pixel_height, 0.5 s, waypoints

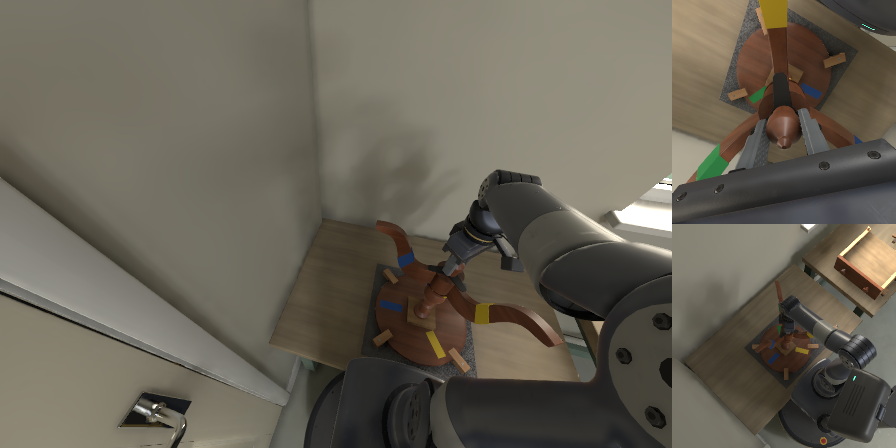R 286 464 287, 0 100 0, -89 0 -46, 37. Base. Camera 785, 0 74 67, 100 0 0

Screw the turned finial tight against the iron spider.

R454265323500555500515 B500500500
